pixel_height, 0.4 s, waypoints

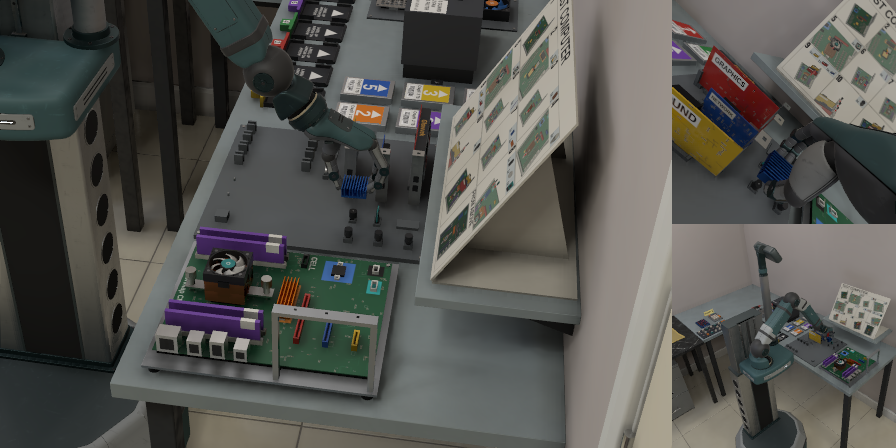R 53 965 1391, 11 99 -2, 98 -11 -15, 34, tips 15 22 124, 24 71 125, 6 72 125. Base. Camera 1040, 1 60 80, 100 -2 0

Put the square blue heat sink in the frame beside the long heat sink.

R354181075500501501486t502525493i498486496m500488496 B504500500
